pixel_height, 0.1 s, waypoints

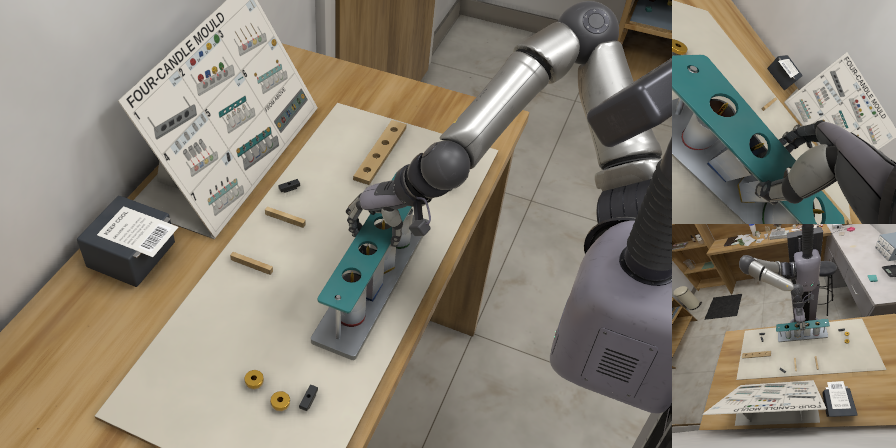R 64 939 877, 0 100 0, -90 0 43, 51, tips 12 7 105, 20 70 105, 5 70 105, -8 37 46. Base. Camera 1063, 0 72 69, 100 0 0

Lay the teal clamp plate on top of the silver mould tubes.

R375238112500500500485t501522497i498489499m500488498r500500500 B500500500
